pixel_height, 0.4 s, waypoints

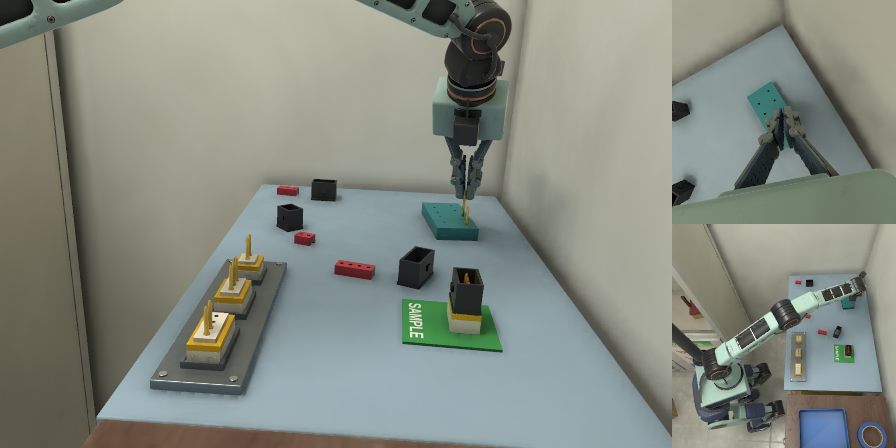R 212 225 883, 16 85 50, 95 -1 -30, 2. Base. Camera 301, 1 32 95, 100 -4 0

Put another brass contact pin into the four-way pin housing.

R440176105500494501498 B500500500
